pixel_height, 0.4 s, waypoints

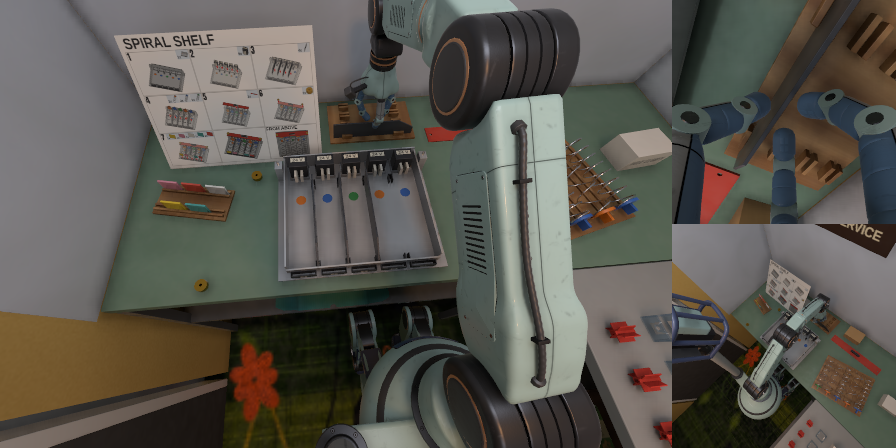R 105 533 572, 1 100 -4, -8 4 100, 24, tips 0 -20 147, 17 10 146, -17 10 146. Base. Camera 602, 0 90 43, 100 0 0

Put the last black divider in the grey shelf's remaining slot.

R373121054500500500499t500500500i500500500m500500500 B499500500
